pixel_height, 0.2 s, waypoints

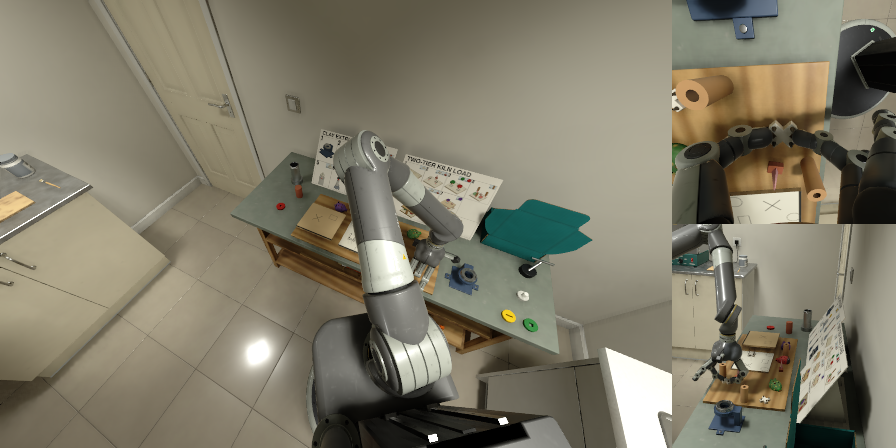R 347 851 423, -2 100 -3, -52 -3 -85, 23, tips 0 -26 158, 30 116 164, 0 20 161, -30 116 164. Base. Camera 907, 0 80 61, 100 0 0

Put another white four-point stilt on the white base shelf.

R418266056500500500497t500501500i500500500m500498499r500500500 B500500500
